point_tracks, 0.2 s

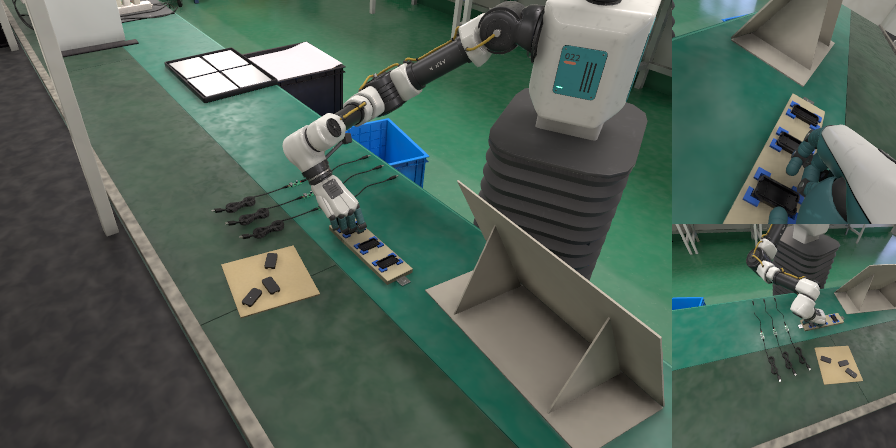R 35 8 1274, 19 72 67, 57 47 -67, 20, tips 17 22 106, 17 71 108, 6 44 73, -10 40 64, -22 40 57. Base. Camera 810, -1 -79 -61
0: (340.2, 187.7, 1.194)
1: (344.9, 222.3, 1.287)
2: (354.8, 230.4, 1.261)
3: (0.017, 0.022, 0.106)
4: (0.017, 0.071, 0.108)
5: (0.006, 0.044, 0.073)
6: (-0.010, 0.040, 0.064)
7: (-0.022, 0.040, 0.057)
base: (0.000, 0.000, 0.000)

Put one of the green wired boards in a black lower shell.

0: (333.0, 181.3, 1.186)
1: (337.1, 217.6, 1.278)
2: (346.7, 225.8, 1.251)
3: (0.017, 0.022, 0.107)
4: (0.017, 0.072, 0.108)
6: (-0.010, 0.040, 0.066)
7: (-0.021, 0.040, 0.058)
